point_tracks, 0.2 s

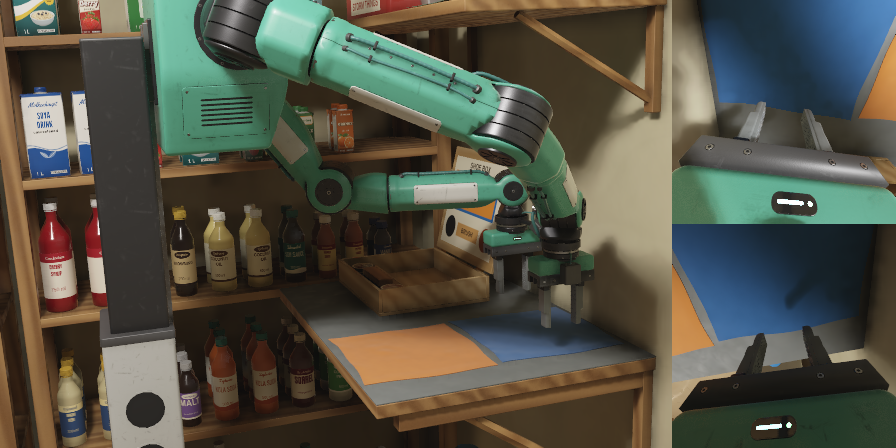R 419 176 1496, 6 98 20, 97 -10 22, 50. L 373 130 1689, 7 98 20, -97 11 -21, 49. Base. Camera 560, -5 -98 -20
0: (559.7, 255.0, 1.471)
1: (542.7, 319.9, 1.488)
2: (576.7, 315.0, 1.504)
10: (510.9, 228.9, 1.665)
11: (497.0, 286.6, 1.681)
12: (527.5, 282.5, 1.696)
base: (0.000, 0.000, 0.000)

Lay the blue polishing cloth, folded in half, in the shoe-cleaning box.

0: (560.1, 262.7, 1.473)
1: (543.1, 327.4, 1.490)
2: (576.8, 322.3, 1.506)
10: (509.3, 235.9, 1.669)
11: (495.5, 293.5, 1.686)
12: (525.7, 289.2, 1.701)
